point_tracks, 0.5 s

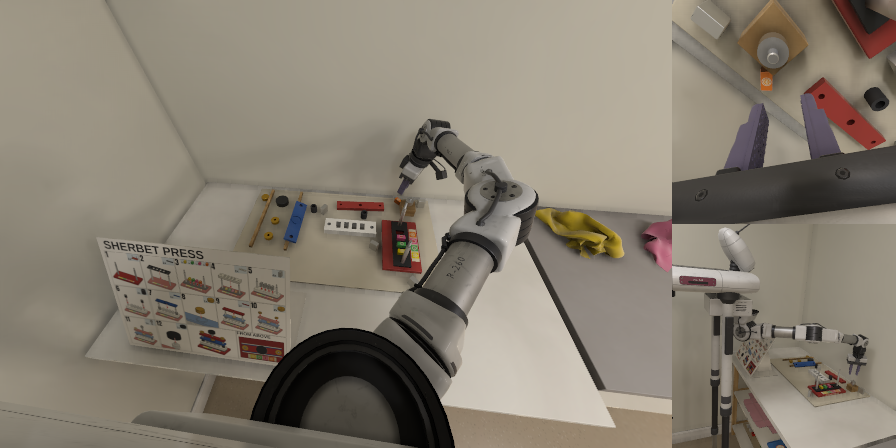R 240 -129 831, -15 55 82, -58 62 -52, 31. Base. Head 7 50. Camera 1463, 0 -64 -77
0: (417.4, 160.6, 0.733)
1: (405.6, 182.8, 0.845)
2: (399.4, 190.5, 0.818)
base: (0.000, 0.000, 0.000)
head: (0.122, 0.871)

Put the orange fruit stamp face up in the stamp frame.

0: (412.1, 172.4, 0.787)
1: (403.6, 191.4, 0.899)
2: (394.7, 197.2, 0.879)
